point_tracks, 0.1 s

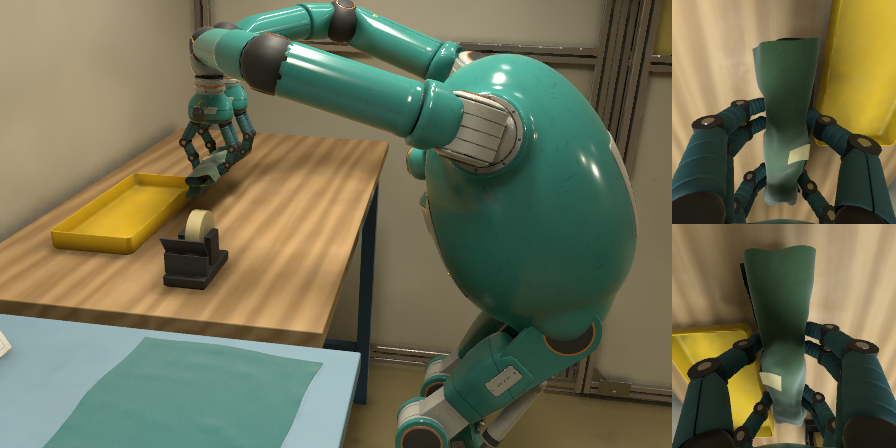R -234 -155 1527, -4 94 35, 98 10 -16, 39, tips 0 -29 145, 12 27 147, -12 27 146. L -251 -119 1434, -4 94 35, -98 -11 17, 39, tips 0 31 146, 12 -25 147, -12 -25 148. Base. Camera 1364, 3 -93 -36
0: (225.2, 94.9, 1.485)
1: (212.9, 149.6, 1.532)
2: (239.3, 151.9, 1.522)
3: (0.000, -0.029, 0.145)
4: (0.012, 0.027, 0.147)
5: (-0.012, 0.027, 0.146)
10: (209.2, 104.6, 1.392)
11: (196.7, 162.5, 1.439)
12: (224.4, 165.1, 1.429)
13: (0.000, 0.031, 0.146)
14: (0.012, -0.025, 0.147)
15: (-0.012, -0.025, 0.148)
base: (0.000, 0.000, 0.000)

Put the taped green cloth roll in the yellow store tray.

0: (224.2, 94.6, 1.482)
1: (215.3, 149.7, 1.528)
2: (235.2, 151.4, 1.521)
3: (0.000, -0.003, 0.136)
4: (0.012, 0.006, 0.141)
5: (-0.012, 0.007, 0.141)
10: (207.7, 104.6, 1.390)
11: (198.7, 162.9, 1.436)
12: (219.5, 164.9, 1.429)
13: (0.000, 0.004, 0.136)
14: (0.012, -0.003, 0.140)
15: (-0.012, -0.003, 0.140)
base: (0.016, 0.023, 0.000)
